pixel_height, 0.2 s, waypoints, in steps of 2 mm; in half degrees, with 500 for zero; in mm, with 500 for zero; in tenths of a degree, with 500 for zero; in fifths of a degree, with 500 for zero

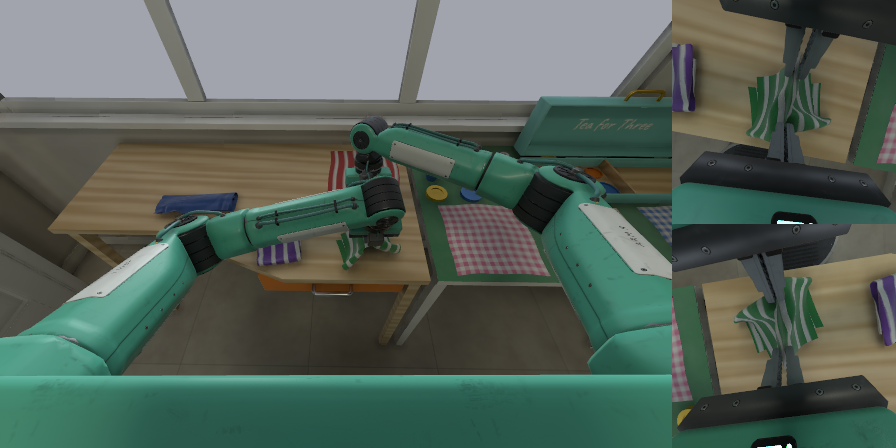R 82 559 476, 3 96 -28, -100 2 -4, 8. L 83 559 388, 0 96 28, 100 0 3, 2. Base. Head 0 52. Camera 1396, 0 79 61, 100 0 0

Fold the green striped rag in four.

R366208423500502500497 L368235422500502500498 B500500500
